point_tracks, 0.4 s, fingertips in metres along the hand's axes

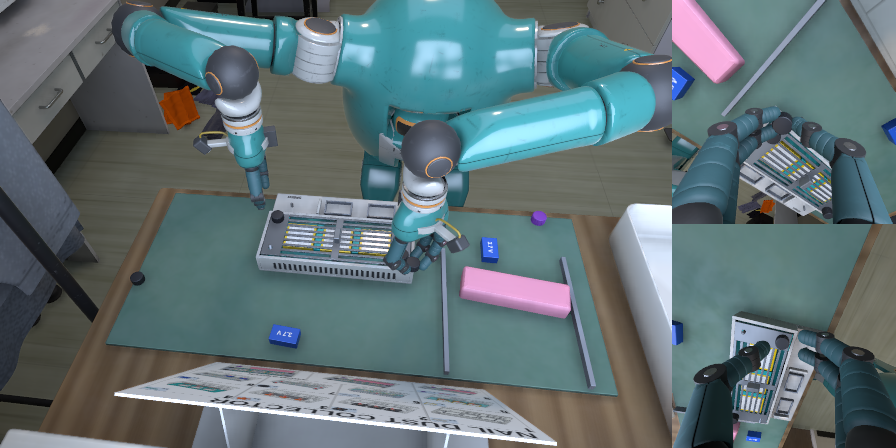R -135 -57 836, 4 65 76, -16 -74 65, 30, tips 0 -24 146, 12 23 146, -12 23 147. L 124 61 760, 3 65 76, -82 45 -35, 11, tips 0 16 145, 12 -12 146, -12 -14 146. Base. Camera 1519, -3 -65 -76
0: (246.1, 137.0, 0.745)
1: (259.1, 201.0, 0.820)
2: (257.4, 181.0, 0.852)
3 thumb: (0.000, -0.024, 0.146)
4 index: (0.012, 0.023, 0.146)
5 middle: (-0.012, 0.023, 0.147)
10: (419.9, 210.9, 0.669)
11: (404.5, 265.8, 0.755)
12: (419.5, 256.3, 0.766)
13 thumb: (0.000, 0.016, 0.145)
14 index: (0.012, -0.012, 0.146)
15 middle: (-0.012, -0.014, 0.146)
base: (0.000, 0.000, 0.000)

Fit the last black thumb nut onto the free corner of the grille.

0: (246.0, 136.9, 0.745)
1: (258.9, 201.0, 0.820)
2: (257.2, 180.9, 0.852)
5 middle: (-0.012, 0.024, 0.147)
10: (417.0, 192.2, 0.684)
11: (407.9, 248.0, 0.769)
12: (411.7, 239.0, 0.781)
13 thumb: (0.000, -0.001, 0.138)
14 index: (0.012, 0.001, 0.141)
15 middle: (-0.012, -0.001, 0.141)
